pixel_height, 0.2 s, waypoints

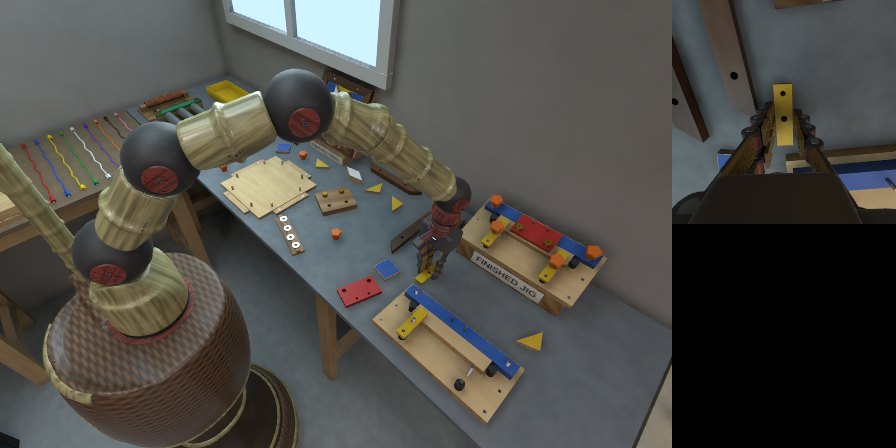R 255 798 605, 0 100 0, 62 0 -78, 24. Base. Camera 820, -1 71 70, 100 1 0

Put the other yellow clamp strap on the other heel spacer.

R429268022500499500492 B500501500
